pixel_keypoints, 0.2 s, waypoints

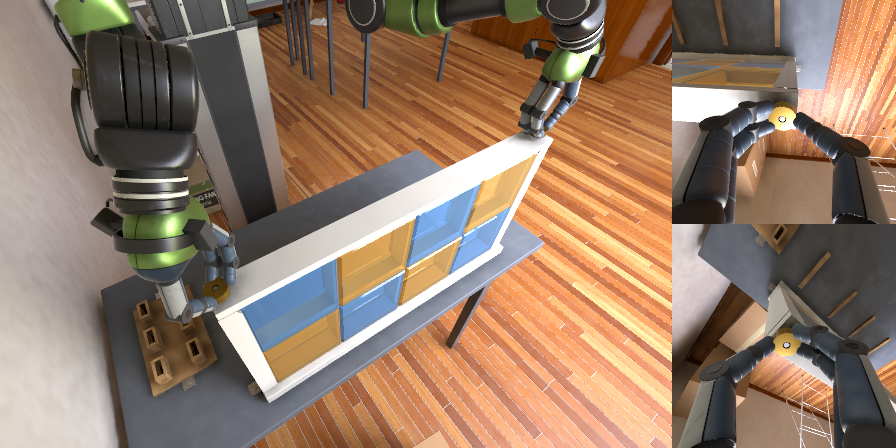R -150 80 413, 10 62 78, 19 -78 60, 18, tips 0 -17 144, 12 16 145, -12 20 146. L 379 -180 624, -1 73 69, 88 -32 35, 18, tips 0 18 143, 12 -19 146, -12 -16 145. Base. Camera 706, -3 -67 -74

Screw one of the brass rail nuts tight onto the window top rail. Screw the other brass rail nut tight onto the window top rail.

R329501505372605512384583486t500525488i500483492m500478491 L736251498707353492697354508t500475487i500524490m500517493 B500500500
